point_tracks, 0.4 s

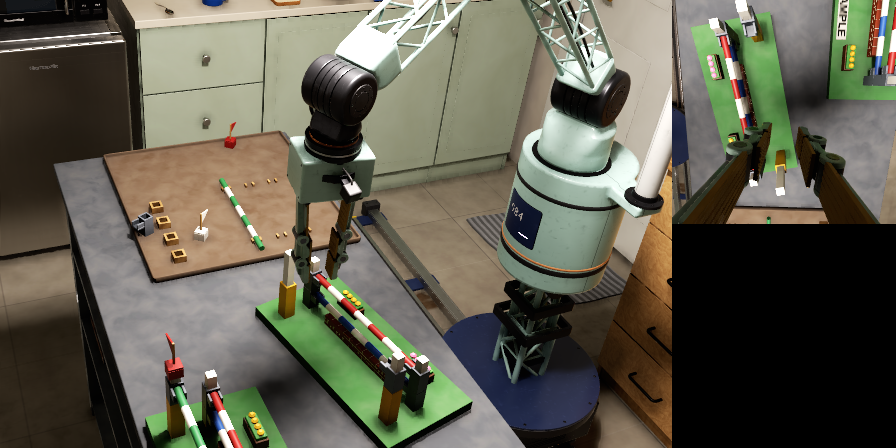R -30 71 1424, -10 80 60, -94 11 -31, 38. Base. Camera 1122, 9 -81 -58
0: (324.2, 207.9, 1.353)
1: (333.3, 262.0, 1.433)
2: (301.3, 266.1, 1.415)
base: (0.000, 0.000, 0.000)

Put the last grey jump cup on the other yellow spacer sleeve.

0: (282.6, 183.1, 1.410)
1: (294.0, 238.3, 1.486)
2: (261.8, 238.0, 1.477)
